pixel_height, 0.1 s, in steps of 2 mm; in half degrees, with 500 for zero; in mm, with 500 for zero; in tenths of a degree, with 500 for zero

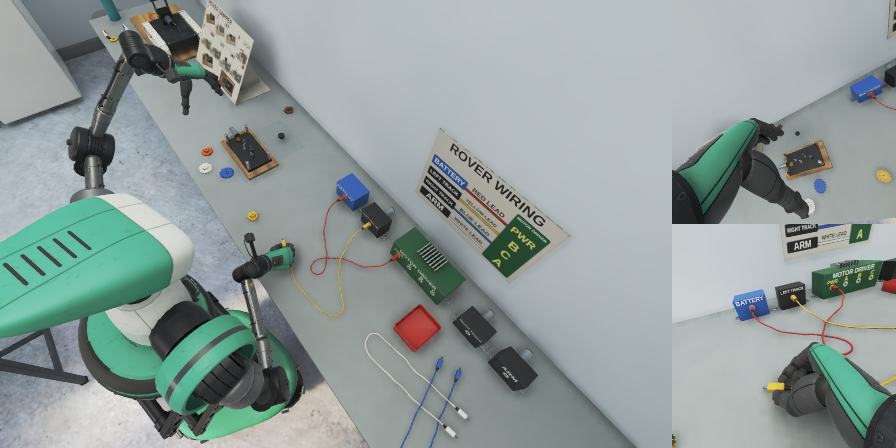R -152 1097 557, -5 70 71, 100 0 7, 3, tips 15 34 125, 16 60 126, 6 43 74, -10 40 66, -21 39 60. L -363 677 806, 0 100 0, -66 0 -75, 96, tips 15 12 123, 21 -106 124, 4 -106 125, -13 -107 122, -28 -104 102. Base. Camera 1911, 3 86 51, 100 -3 0

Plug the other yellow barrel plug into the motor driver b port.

R283245407500500500497t500507498i501493498m500500499r500500500l500500498 L202100617
